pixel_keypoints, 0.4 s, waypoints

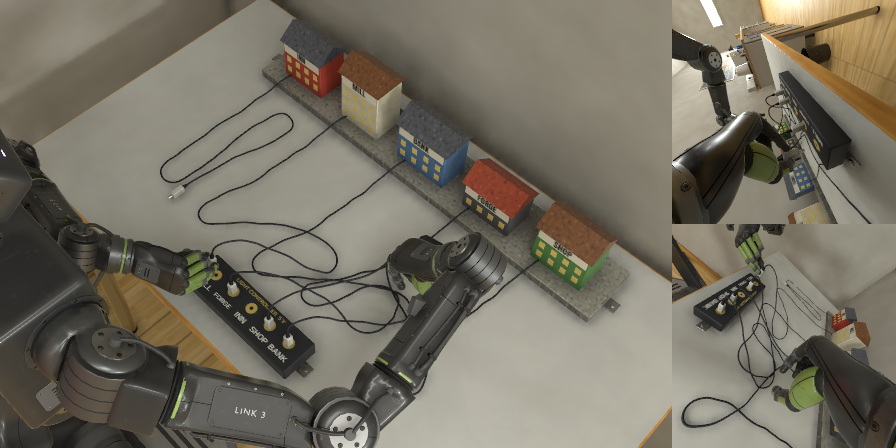R 121 109 1375, 4 56 83, -70 -58 42, 11, tips 14 28 124, 15 65 126, 6 43 74, -10 40 66, -22 39 59. L -224 67 1469, 69 -25 68, -65 -62 43, 2, tips 15 -34 124, 16 -58 125, 6 -45 64, -10 -43 57, -21 -41 52. Base. Camera 1337, -1 -56 -83

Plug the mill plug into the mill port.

R575540500578606501566591499t500500500i500500500m500500500l500500499 L318591510371557509377566510t501494498i501506498m500500500r500500500l500500500 B500500500
